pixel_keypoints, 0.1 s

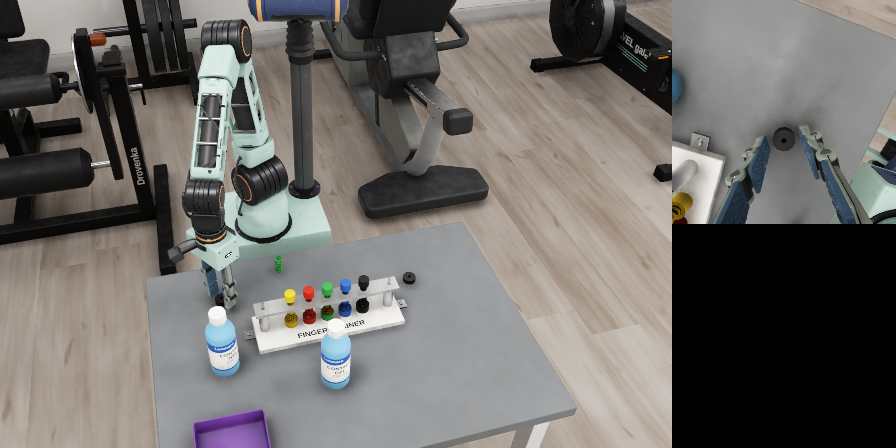R -256 154 1479, -1 74 67, -76 -44 48, 43. Base. Camera 2034, 1 -74 -67

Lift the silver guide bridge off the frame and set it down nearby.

R379543498
